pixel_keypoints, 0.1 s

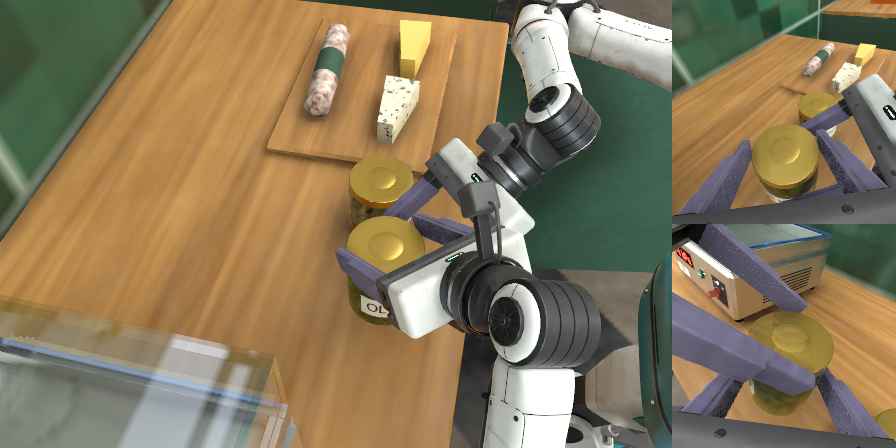R 60 59 740, -71 66 25, -44 -69 57, 86. L 54 20 690, -37 -20 91, 88 -40 27, 87. Camera 1620, -4 -62 -79

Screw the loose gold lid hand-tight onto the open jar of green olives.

R627471501571619502530530495 L605576506585506503511557508
